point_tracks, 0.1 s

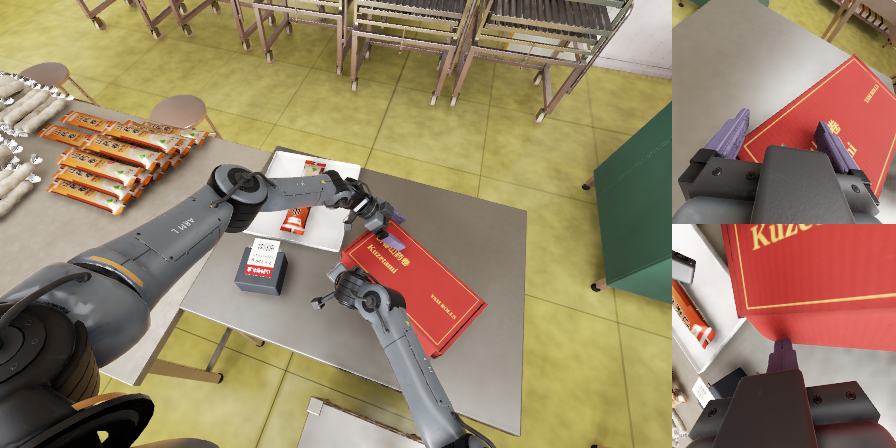R 15 151 857, -11 4 99, 67 75 4, 0. L 191 25 900, 75 52 41, -16 74 -65, 94. Base. Head 43 60. Camera 1670, 0 -51 -86
0: (346.5, 282.4, 0.738)
1: (337.9, 273.4, 0.857)
2: (342.6, 278.6, 0.857)
10: (370.6, 209.9, 0.850)
11: (398.3, 246.6, 0.863)
12: (399.2, 217.5, 0.936)
base: (0.000, 0.000, 0.000)
head: (0.750, 1.039)

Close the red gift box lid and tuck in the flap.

0: (346.3, 285.7, 0.757)
1: (337.3, 276.0, 0.876)
2: (343.0, 282.3, 0.877)
10: (370.0, 210.6, 0.851)
11: (397.8, 247.2, 0.863)
12: (398.5, 218.2, 0.938)
